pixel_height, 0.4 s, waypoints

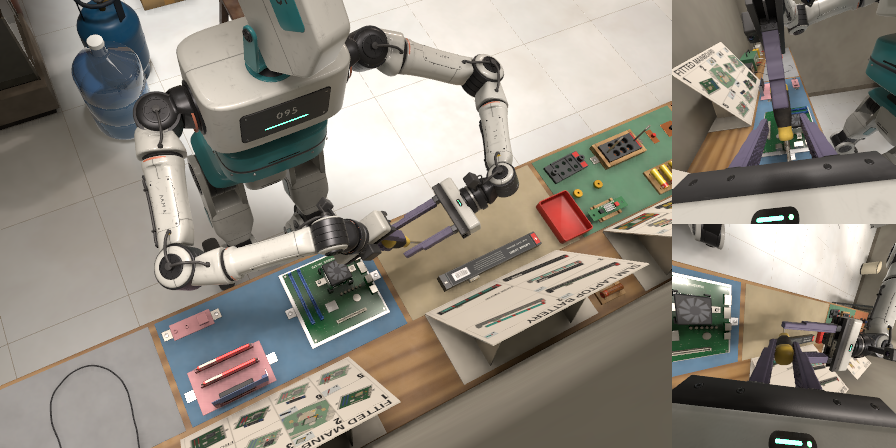R 228 1111 481, 60 74 30, 66 -67 34, 28. L 255 1138 494, -80 43 -41, -45 0 89, 58. Base. Camera 1335, 8 90 42, 100 -9 0

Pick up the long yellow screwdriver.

R392240225500500500472 L422227221 B500500500
